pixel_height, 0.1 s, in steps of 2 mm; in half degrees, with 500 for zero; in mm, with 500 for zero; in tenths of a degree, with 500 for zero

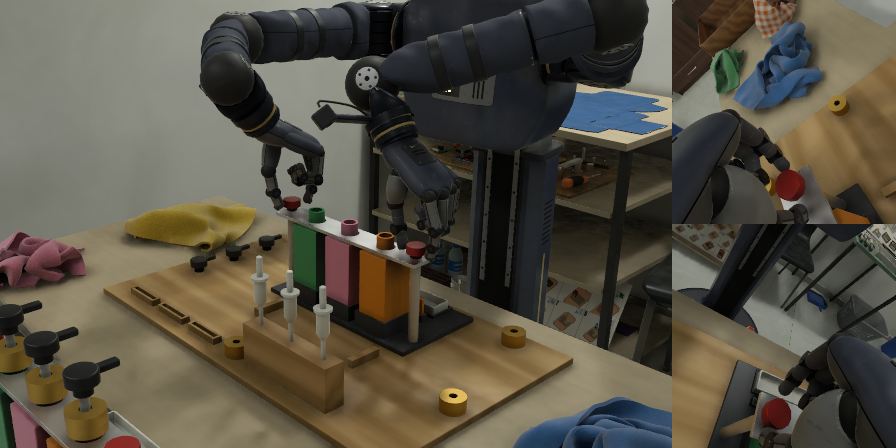R -64 412 1214, 1 100 0, 85 -1 53, 20, tips 15 22 124, 15 71 125, 7 43 74, -10 40 66, -22 39 60. L 105 414 1028, 0 100 0, -65 0 76, 20, tips 15 -22 124, 15 -71 125, 6 -44 74, -10 -40 66, -21 -39 60. Base. Camera 1371, 0 35 94, 100 0 0

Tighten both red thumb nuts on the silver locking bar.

R291197479500491501499t501500500i500500500m500500499r500500500l500500500 L415244478500491499501t500500500i500500499m500500500r500500500l500500500 B500500500
